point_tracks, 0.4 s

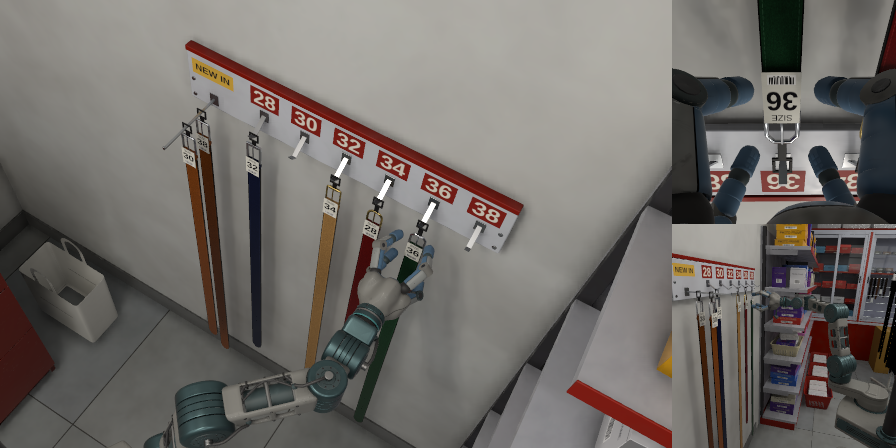R 149 61 1424, 50 -69 52, -55 -72 -42, 76, tips 0 -47 157, 47 0 157, 0 48 157, -47 0 158. Base. Camera 2443, 9 -57 -82
0: (380.5, 296.7, 1.361)
1: (419.8, 269.4, 1.444)
2: (396.2, 236.1, 1.404)
3: (0.000, -0.047, 0.157)
4: (0.047, 0.000, 0.157)
5: (0.000, 0.048, 0.157)
6: (-0.047, 0.000, 0.158)
base: (0.000, 0.000, 0.000)

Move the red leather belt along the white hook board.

0: (344.1, 291.5, 1.360)
1: (385.3, 264.4, 1.443)
2: (360.7, 231.1, 1.403)
3: (0.000, -0.048, 0.157)
4: (0.048, 0.000, 0.157)
5: (0.000, 0.047, 0.157)
6: (-0.048, 0.000, 0.157)
